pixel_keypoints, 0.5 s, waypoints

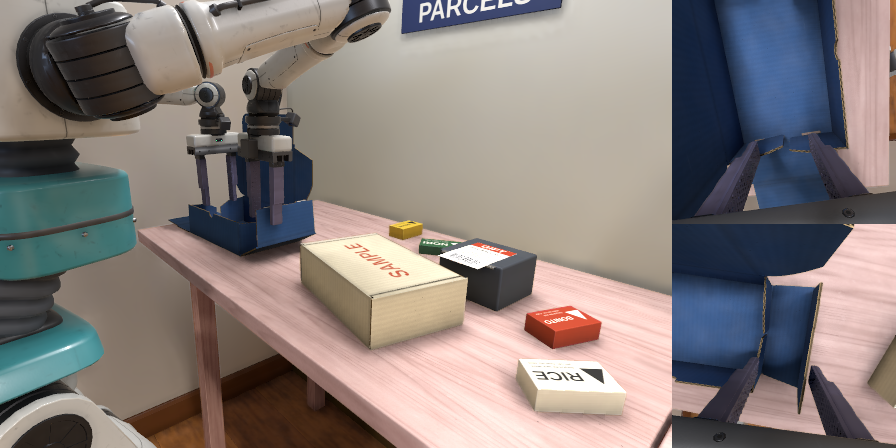R -149 -20 875, -2 96 28, 68 22 -70, 67. L -305 -68 1089, 1 96 28, -73 20 -65, 65. Base. Camera 1110, 1 -96 -27

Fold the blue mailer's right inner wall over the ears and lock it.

R459383460444462470469478470 L381400510368472504399464510 B500500500
